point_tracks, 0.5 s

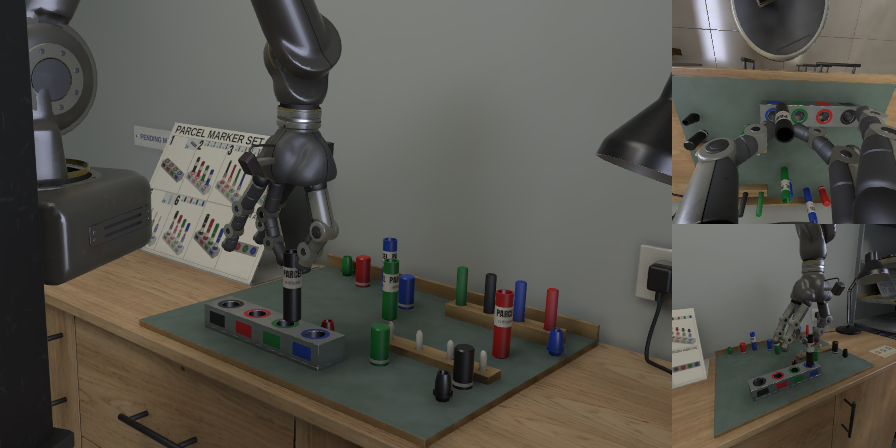R -60 41 1148, -6 96 26, -73 -22 65, 19, tips 0 -22 175, 30 101 174, 0 20 177, -30 101 174. Base. Camera 480, 2 -97 -23
0: (295.8, 167.7, 1.117)
1: (301.8, 255.6, 1.136)
2: (282.4, 248.8, 1.161)
3: (0.000, -0.022, 0.175)
4: (0.030, 0.101, 0.174)
5: (0.000, 0.020, 0.177)
6: (-0.030, 0.101, 0.174)
base: (0.000, 0.000, 0.000)

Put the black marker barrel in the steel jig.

0: (246.9, 159.3, 1.214)
1: (249.7, 239.0, 1.239)
2: (239.1, 235.3, 1.254)
3: (0.000, -0.004, 0.168)
4: (0.030, 0.098, 0.175)
5: (0.000, -0.008, 0.165)
6: (-0.030, 0.098, 0.175)
